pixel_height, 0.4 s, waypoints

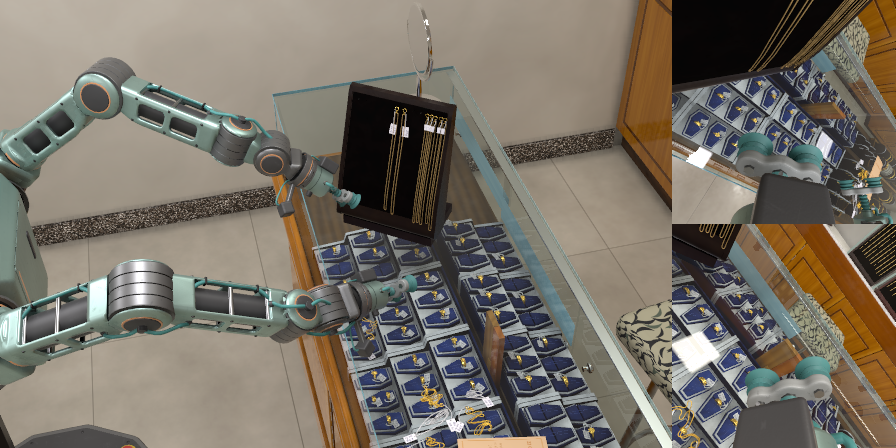R 70 1238 1225, 74 35 57, 57 -77 -26, 40. L -23 1197 1432, 76 65 1, 44 -50 -74, 40. Camera 1350, -3 66 75, 100 4 0

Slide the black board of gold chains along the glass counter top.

R402288112 L397241081489475456500
